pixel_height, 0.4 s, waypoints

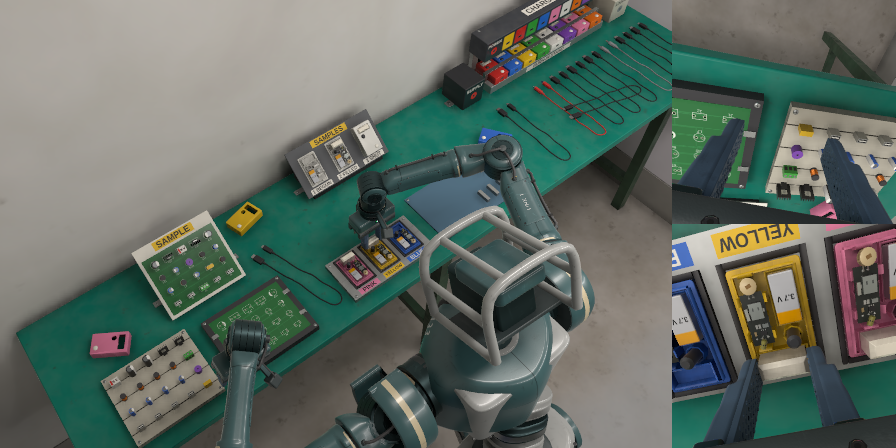R 44 1428 987, 1 100 0, -80 1 -60, 35. L -255 1342 592, -24 97 9, -79 -14 -60, 60. Base. Camera 1474, -3 81 59, 100 3 0

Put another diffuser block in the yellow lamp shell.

R371238046500500500515 L236371133 B500500500
